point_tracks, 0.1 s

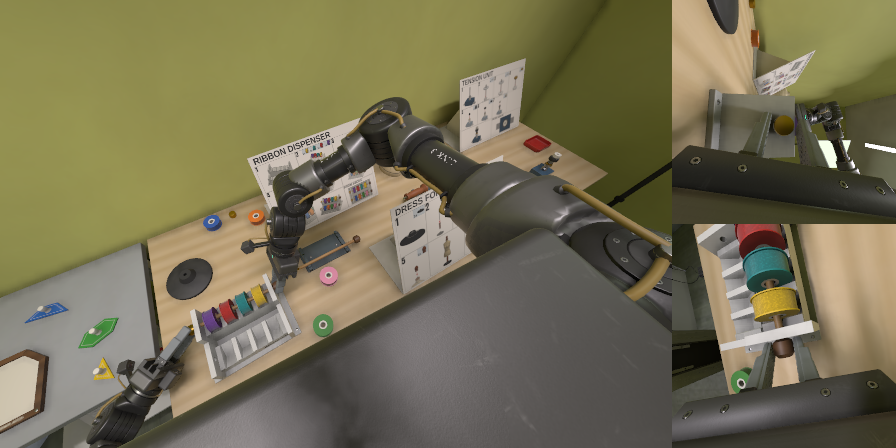R -163 168 663, -23 83 50, -48 -55 69, 26. L -371 273 599, 48 -78 41, 9 -42 -90, 34. Base. Camera 737, 0 -56 -83
0: (281.6, 249.9, 0.603)
1: (279.1, 289.2, 0.648)
2: (274.0, 277.4, 0.679)
10: (149.8, 381.3, 0.550)
11: (182.6, 331.4, 0.574)
12: (192.6, 331.5, 0.623)
base: (0.000, 0.000, 0.000)

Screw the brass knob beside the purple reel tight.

0: (282.0, 249.6, 0.603)
1: (278.6, 287.2, 0.653)
2: (275.0, 278.9, 0.674)
10: (142.5, 380.5, 0.530)
11: (181.8, 326.8, 0.580)
12: (193.5, 334.9, 0.618)
